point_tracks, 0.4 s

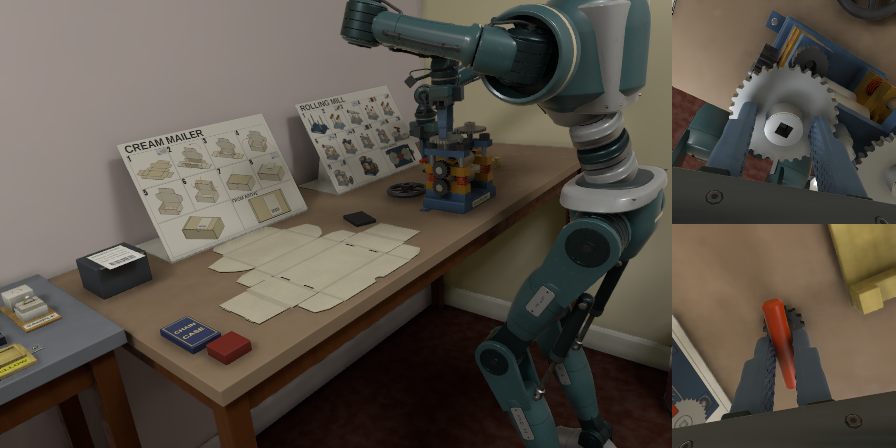R 306 -222 1757, 11 93 34, 60 21 -77, 15. L 280 -234 1337, 11 94 34, 46 -35 82, 42. Base. Camera 471, -10 -93 -34
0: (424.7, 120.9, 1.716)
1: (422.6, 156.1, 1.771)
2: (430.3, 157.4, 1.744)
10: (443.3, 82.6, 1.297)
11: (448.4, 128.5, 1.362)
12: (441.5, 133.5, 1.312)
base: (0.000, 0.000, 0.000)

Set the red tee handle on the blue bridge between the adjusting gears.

0: (425.2, 104.9, 1.683)
1: (424.7, 141.5, 1.732)
2: (429.2, 142.1, 1.717)
10: (439.7, 62.1, 1.269)
11: (445.2, 109.9, 1.335)
12: (438.0, 114.2, 1.285)
